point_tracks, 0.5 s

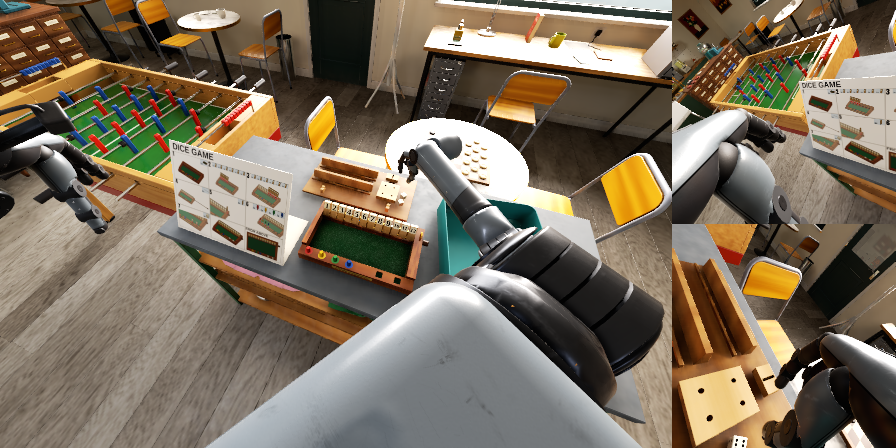R 256 -180 881, -2 57 82, -24 -80 55, 22, tips 17 19 123, 26 72 124, 6 44 75, -13 40 67. L -363 -39 362, 0 59 81, 56 67 -49, 96, tips 17 13 122, 29 -106 123, 6 -107 125, -18 -107 121. Base. Head -34 54. Camera 707, 0 -59 -81
0: (414.6, 146.2, 0.782)
1: (407.4, 177.5, 0.869)
2: (402.8, 169.7, 0.892)
3: (0.017, 0.019, 0.123)
4: (0.026, 0.072, 0.124)
5: (0.006, 0.044, 0.075)
6: (-0.013, 0.040, 0.067)
10: (3.7, 122.7, 0.264)
11: (95.8, 222.6, 0.333)
12: (90.2, 174.4, 0.390)
13: (0.017, 0.013, 0.122)
14: (0.029, -0.106, 0.123)
15: (0.006, -0.107, 0.125)
16: (-0.018, -0.107, 0.121)
base: (0.000, 0.000, 0.000)
head: (-0.594, 0.943)

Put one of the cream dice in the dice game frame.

0: (417.1, 150.5, 0.841)
1: (410.3, 179.4, 0.928)
2: (405.3, 172.0, 0.951)
3: (0.017, 0.020, 0.123)
4: (0.026, 0.073, 0.124)
5: (0.006, 0.044, 0.076)
10: (3.8, 122.7, 0.265)
11: (95.7, 222.6, 0.333)
12: (90.1, 174.5, 0.390)
